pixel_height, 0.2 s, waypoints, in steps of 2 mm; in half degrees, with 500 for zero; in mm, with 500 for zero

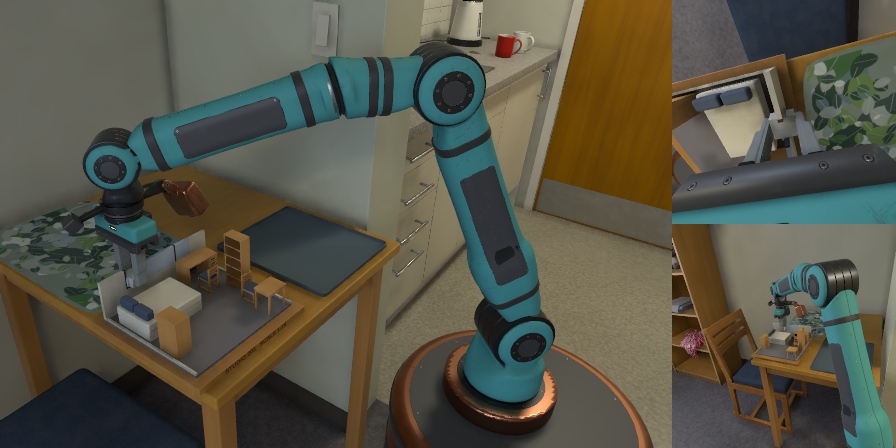R -338 566 816, 0 100 0, -83 0 56, 31. Camera 1395, 2 48 88, 100 -5 0

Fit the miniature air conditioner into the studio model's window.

R132274415500500500515
